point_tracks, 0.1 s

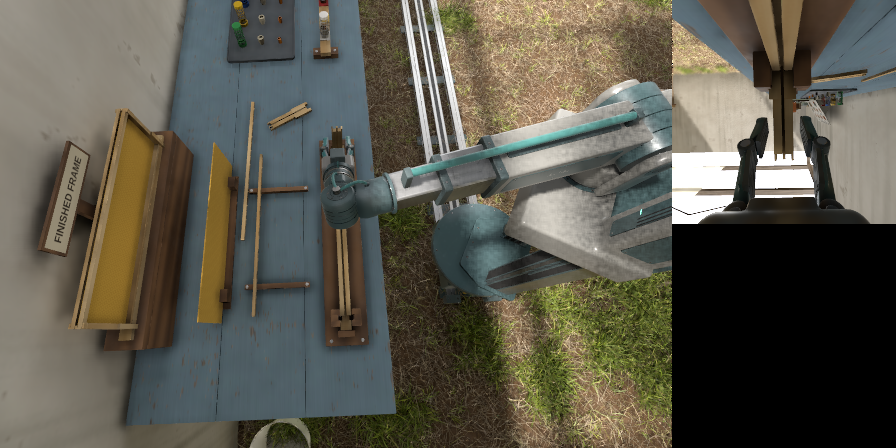R 2 -200 784, -3 -72 69, -100 5 2, 41. Base. Camera 792, -2 -32 -95
0: (337.5, 172.3, 0.701)
1: (348.2, 142.2, 0.783)
2: (323.8, 143.7, 0.784)
base: (0.000, 0.000, 0.000)

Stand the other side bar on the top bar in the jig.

0: (337.5, 172.2, 0.701)
1: (348.3, 142.2, 0.783)
2: (323.8, 143.6, 0.784)
